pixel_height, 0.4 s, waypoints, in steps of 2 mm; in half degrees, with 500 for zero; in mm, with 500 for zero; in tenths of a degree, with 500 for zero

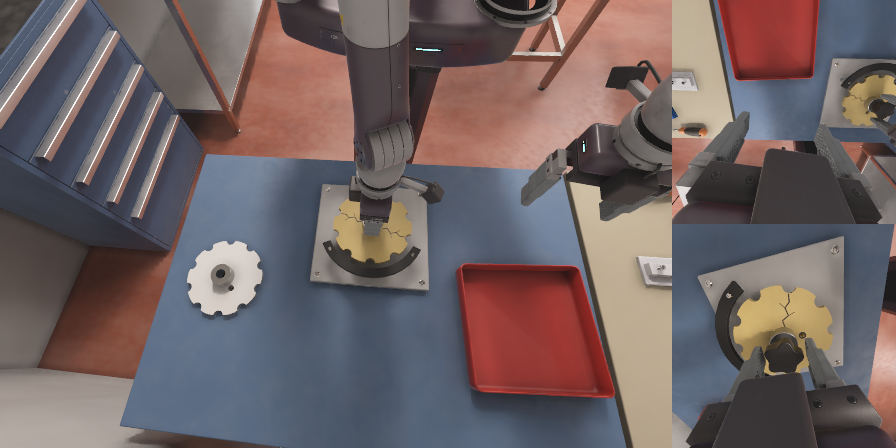R 44 546 256, 0 100 0, 13 0 99, 58. L 304 394 199, 0 100 0, -97 0 25, 94. Base. Camera 1498, -5 92 40, 100 6 0

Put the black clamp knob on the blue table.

R372215476500509500460 L567200552500500500500
